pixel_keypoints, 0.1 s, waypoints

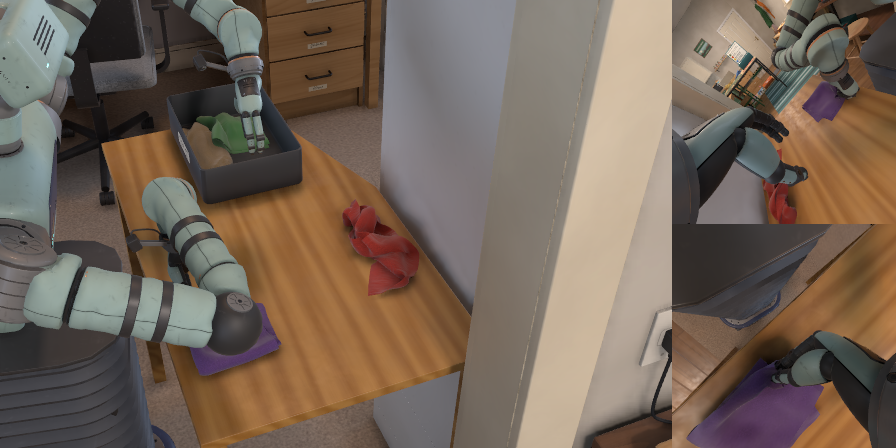R -256 146 1482, 31 95 -8, -22 15 96, 0, tips 12 36 105, 18 44 106, 4 39 104. L -156 -153 1548, 3 83 56, -30 -52 80, 49, tips 12 -9 105, 18 -70 105, 4 -70 105. Base. Camera 1877, 0 -78 -63

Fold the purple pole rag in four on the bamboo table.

R343523501361621498360622499t503523490i498483493m500496499 L409284500410361501419388498t500499500i500500500m500500500 B500500500
